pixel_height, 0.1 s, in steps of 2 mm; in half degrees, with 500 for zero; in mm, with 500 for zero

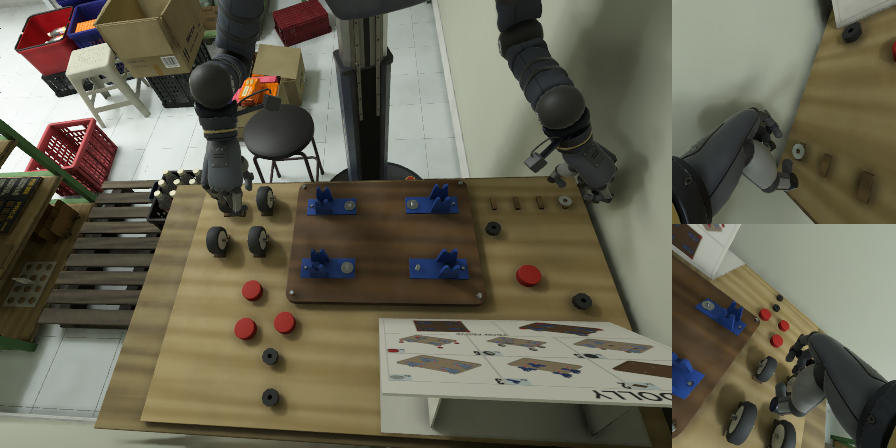R -240 554 392, 0 100 -1, -5 -1 -100, 22, tips 16 21 106, 17 73 108, 6 43 74, -10 40 66, -21 39 60. L 441 646 426, 13 98 14, -75 0 66, 23, tips 16 -21 107, 17 -73 108, 6 -44 74, -10 -41 66, -22 -39 60. Camera 1548, -9 86 50, 99 11 0

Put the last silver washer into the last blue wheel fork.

R247200497500500500501t500500500i500500500m500500500r500500500l500500500 L567196442501501500501t500500500i500500501m500500500r500500500l500500500
